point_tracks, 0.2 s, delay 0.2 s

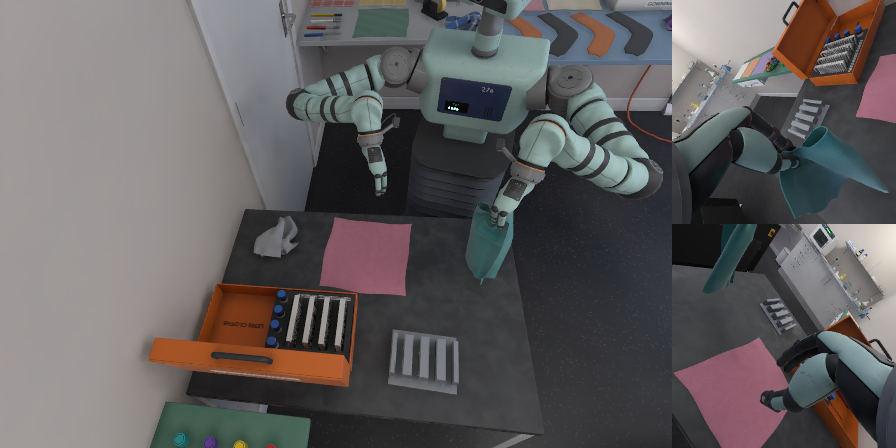R 116 -107 1045, 8 58 81, 12 80 -59, 36, tips 13 15 104, 18 63 105, 4 64 105. L 359 -6 864, 8 59 81, 57 -69 45, 0, tips 12 -30 105, 18 -41 105, 2 -38 105. Base. Camera 1010, -8 -59 -80
0: (378.2, 151.1, 0.948)
1: (375.8, 176.1, 1.061)
2: (379.7, 191.4, 1.028)
3: (0.013, 0.015, 0.104)
4: (0.018, 0.063, 0.105)
5: (0.004, 0.064, 0.105)
10: (510.8, 184.7, 0.767)
11: (497.0, 217.3, 0.868)
12: (493.5, 223.5, 0.860)
13: (0.012, -0.030, 0.105)
14: (0.018, -0.041, 0.105)
15: (0.002, -0.038, 0.105)
base: (0.000, 0.000, 0.000)

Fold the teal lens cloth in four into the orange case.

0: (378.2, 151.0, 0.948)
1: (375.7, 176.0, 1.062)
2: (379.7, 191.4, 1.028)
10: (521.4, 184.7, 0.754)
11: (504.9, 217.8, 0.855)
12: (504.2, 224.8, 0.844)
13: (0.016, -0.056, 0.094)
14: (0.016, -0.026, 0.098)
15: (0.004, -0.031, 0.102)
